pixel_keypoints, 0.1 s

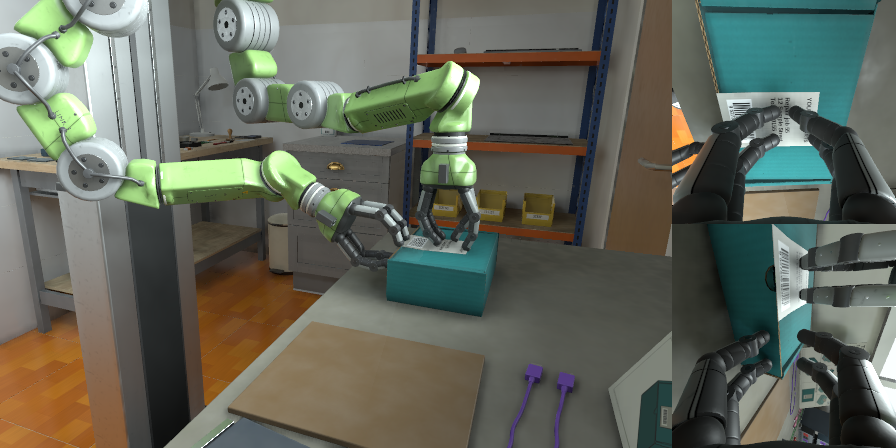R 98 42 824, 82 52 -25, 39 -82 -41, 29, tips 19 -23 146, 18 23 147, -18 23 147, -18 -23 146. L 198 22 859, 2 97 24, 91 8 -40, 8, tips 19 12 147, 18 -12 147, -18 -12 146, -18 39 151. Base. Camera 1189, 1 -96 -27

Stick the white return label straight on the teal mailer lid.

R501482500551553501564515499t500500500i500500500m500500500r500500501 L598425512601524516588522513t500500500i500500500m500500500r500459490 B500500500
